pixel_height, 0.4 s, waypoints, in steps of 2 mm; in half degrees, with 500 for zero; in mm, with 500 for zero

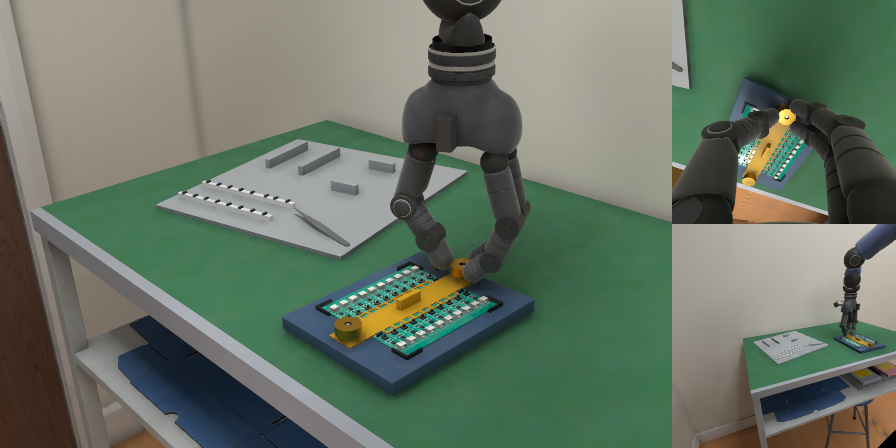R 102 364 717, 0 100 0, 90 0 -43, 13, tips 0 -18 177, 15 17 179, -15 19 179. Camera 1189, -2 41 91, 100 5 0

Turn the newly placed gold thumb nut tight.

R458251412500557500487t500505498i500495498m500492498
